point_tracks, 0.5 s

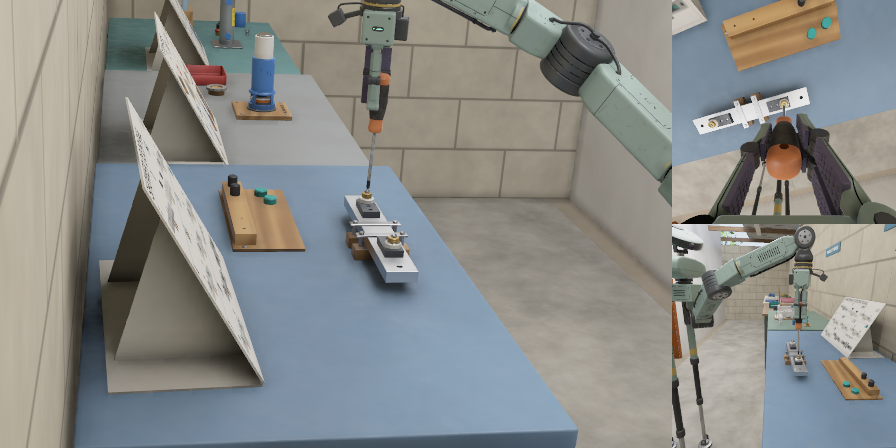R 64 -215 1868, -7 94 35, 11 -34 93, 30. Base. Camera 681, 7 -94 -35
0: (378.9, 23.8, 1.826)
1: (371.9, 98.6, 1.844)
2: (374.2, 91.7, 1.891)
base: (0.000, 0.000, 0.000)

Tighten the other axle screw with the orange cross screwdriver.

0: (380.0, 23.6, 1.825)
1: (379.3, 96.1, 1.862)
2: (368.9, 94.0, 1.871)
